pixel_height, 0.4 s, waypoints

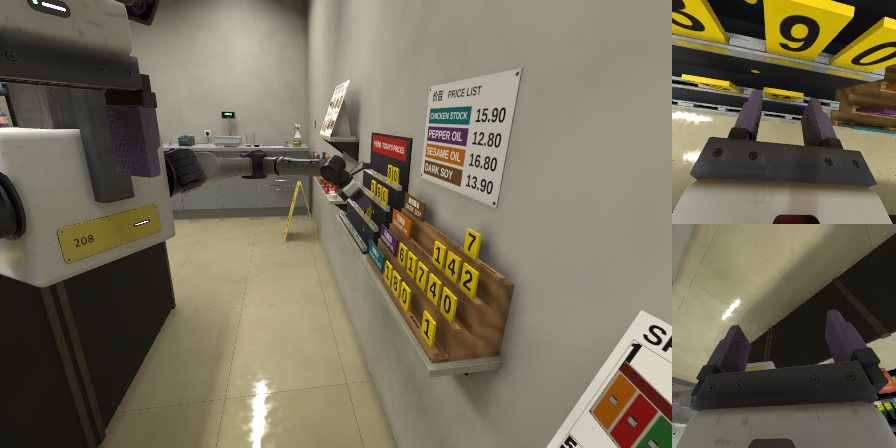R -175 33 203, 0 100 0, -38 0 -93, 94. L 107 294 1138, 66 74 12, 17 0 -98, 50. Base. Camera 454, 1 31 95, 100 -2 0

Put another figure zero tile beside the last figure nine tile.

R059168421 L370211173500500500500 B500500500
